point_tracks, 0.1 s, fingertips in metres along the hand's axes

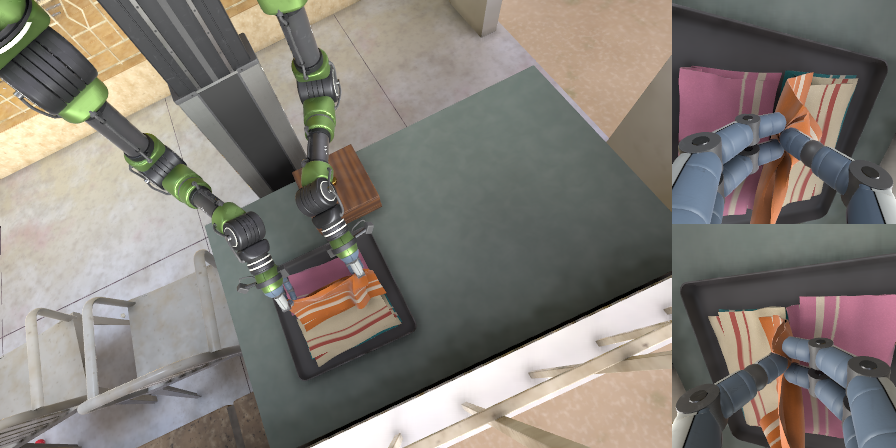R -121 200 1014, 32 61 72, -26 -68 69, 0, tips 0 -6 142, 12 7 144, -12 7 145. L 55 118 1008, 33 61 72, 38 61 -69, 0, tips 0 6 142, 12 -7 145, -12 -7 144. Base. Camera 1081, -20 -38 -90
0: (267.8, 276.1, 0.928)
1: (289.1, 302.8, 1.008)
2: (287.8, 296.6, 1.021)
3 thumb: (0.000, -0.006, 0.142)
4 index: (0.012, 0.007, 0.144)
5 middle: (-0.012, 0.007, 0.145)
10: (341.8, 242.0, 0.921)
11: (358.0, 271.4, 1.001)
12: (354.7, 266.0, 1.015)
13 thumb: (0.000, 0.006, 0.142)
14 index: (0.012, -0.007, 0.145)
15 middle: (-0.012, -0.007, 0.144)
base: (0.000, 0.000, 0.000)

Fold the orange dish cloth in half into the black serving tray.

0: (267.9, 270.5, 0.952)
1: (288.9, 297.8, 1.030)
2: (287.6, 291.9, 1.044)
3 thumb: (0.000, 0.008, 0.135)
4 index: (0.012, -0.003, 0.140)
5 middle: (-0.012, -0.005, 0.139)
10: (340.0, 237.2, 0.946)
11: (356.2, 267.0, 1.023)
12: (353.1, 261.9, 1.037)
13 thumb: (0.000, -0.006, 0.135)
14 index: (0.012, 0.004, 0.139)
15 middle: (-0.012, 0.003, 0.139)
